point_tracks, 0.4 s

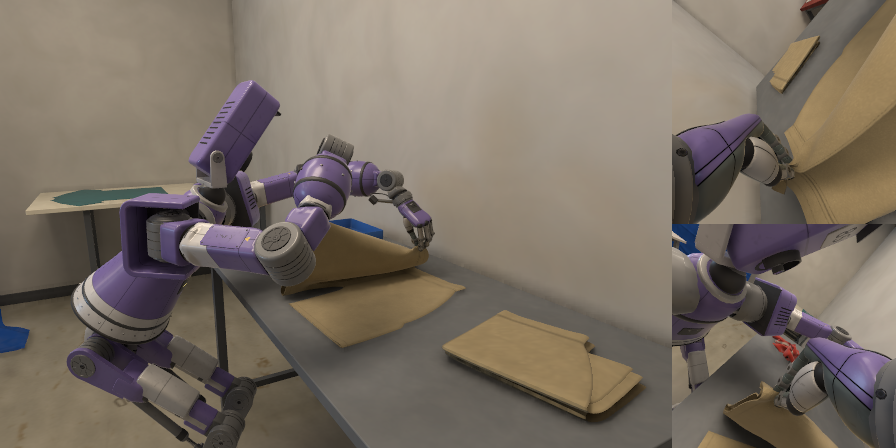R -80 -21 1163, -9 92 39, -46 -39 80, 0, tips 14 36 124, 22 48 125, 3 48 125, -12 47 122. L 256 66 1381, 21 92 34, -54 -18 82, 0, tips 16 -40 125, 21 -56 126, 5 -53 125, -13 -47 121. Base. Camera 1273, -1 -98 -22
0: (307.1, 170.5, 1.116)
1: (305.8, 216.5, 1.155)
2: (302.7, 213.6, 1.171)
3: (0.014, 0.036, 0.124)
4: (0.022, 0.048, 0.125)
5: (0.003, 0.048, 0.125)
6: (-0.012, 0.047, 0.122)
10: (412.5, 208.4, 1.340)
11: (416.1, 243.8, 1.389)
12: (420.6, 245.3, 1.372)
13: (0.016, -0.040, 0.125)
14: (0.021, -0.056, 0.126)
15: (0.005, -0.053, 0.125)
16: (-0.013, -0.047, 0.121)
base: (0.000, 0.000, 0.000)

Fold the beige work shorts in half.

0: (307.2, 170.5, 1.115)
1: (305.9, 216.5, 1.154)
2: (302.8, 213.6, 1.170)
3: (0.021, 0.078, 0.101)
4: (0.017, 0.024, 0.111)
5: (0.005, 0.036, 0.118)
10: (412.6, 208.5, 1.339)
11: (416.2, 243.9, 1.389)
12: (420.7, 245.4, 1.372)
13: (0.022, -0.082, 0.100)
14: (0.019, -0.030, 0.114)
15: (0.005, -0.039, 0.118)
base: (0.034, -0.054, -0.001)
